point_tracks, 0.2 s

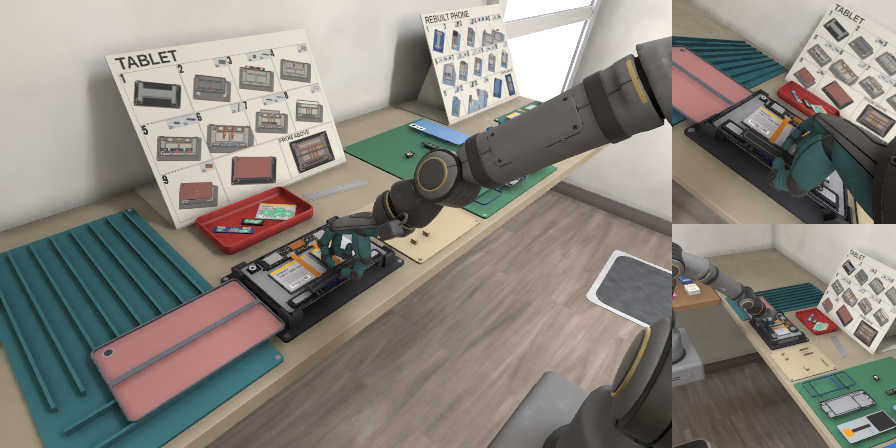R 2 72 636, -26 90 35, -71 -42 56, 6, tips 15 26 91, 15 53 92, 5 37 56. Base. Camera 1303, 4 -82 -57
0: (359.2, 196.5, 0.594)
1: (343.0, 276.2, 0.629)
2: (330.1, 267.5, 0.643)
3: (0.015, 0.026, 0.091)
4: (0.015, 0.053, 0.092)
5: (0.005, 0.037, 0.056)
base: (0.000, 0.000, 0.000)

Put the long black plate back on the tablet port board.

0: (358.9, 199.9, 0.597)
1: (340.3, 277.6, 0.634)
2: (331.0, 270.8, 0.645)
3: (0.015, 0.032, 0.088)
4: (0.016, 0.048, 0.089)
5: (0.005, 0.037, 0.055)
